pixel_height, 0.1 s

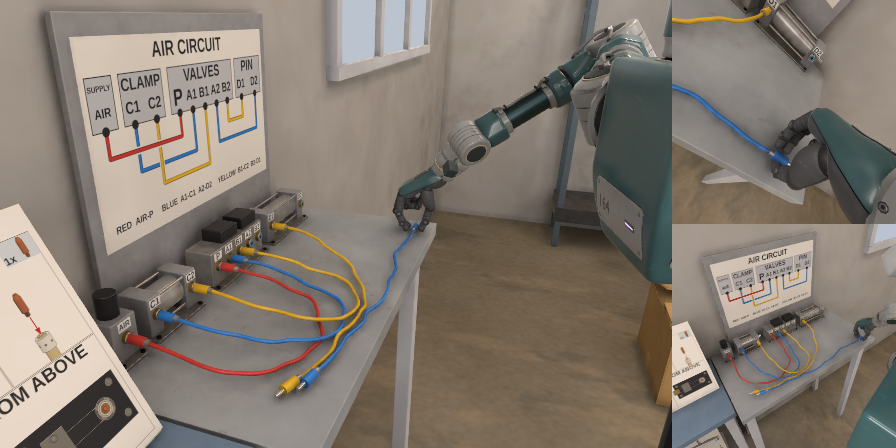R 177 438 1098, 3 100 5, -93 1 36, 17, tips 15 31 124, 23 63 126, 7 63 125, -10 40 66, -22 39 60. Base. Camera 454, 0 37 93, 100 0 0

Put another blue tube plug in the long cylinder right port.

R414225013500500499492t500504500i500494500m500495500r500500500l500500500 B500500500
